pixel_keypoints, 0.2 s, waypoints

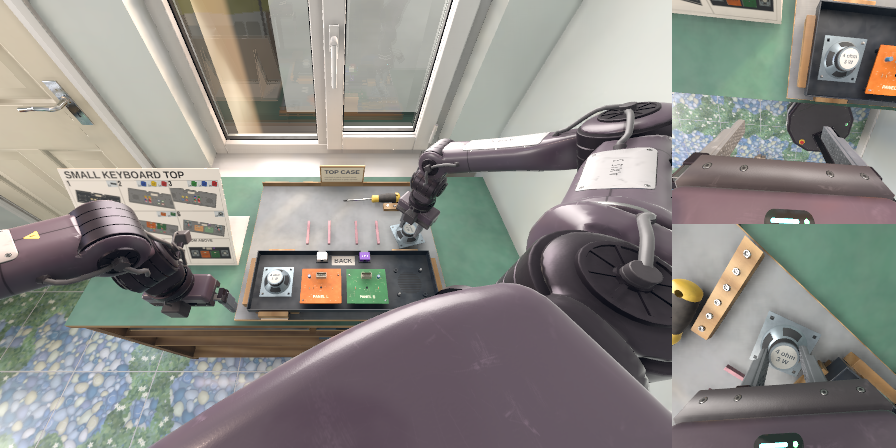R 235 14 811, 0 57 82, 70 58 -40, 43. L -283 178 550, 0 57 82, 100 0 0, 110. Base. Head -30 55. Camera 727, 0 -57 -82

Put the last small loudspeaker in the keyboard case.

R584461469567491471581506475 L340591498398622499339621501 B500500500
